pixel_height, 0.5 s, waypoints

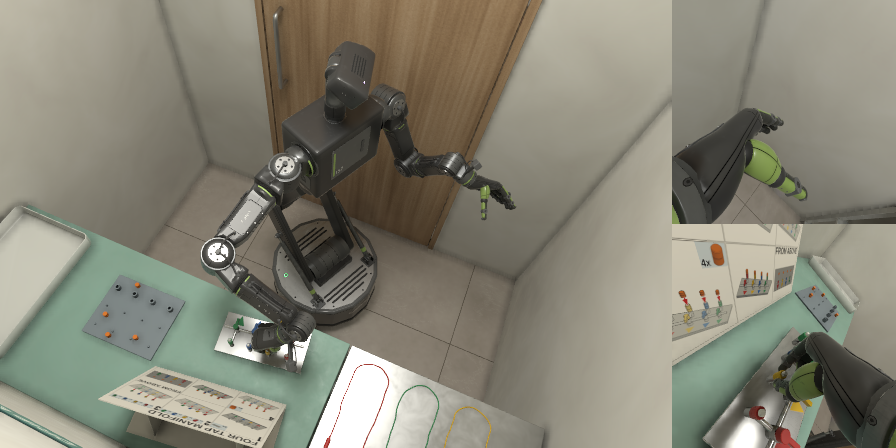R -159 1482 416, -1 100 -1, -100 -1 4, 3, tips 14 34 125, 16 59 126, 6 45 63, -10 43 56, -22 42 51. L 577 1359 851, 34 49 -80, -90 -9 -43, 96, tips 15 12 123, 21 -106 124, 4 -106 125, -13 -107 122, -28 -104 102. Base. Camera 1542, 3 86 50, 100 -3 0

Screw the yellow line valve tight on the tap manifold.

R266350060501416500511t501493500i499509500m500499505r500499504l500498505 L497210183500500500500 B500500500
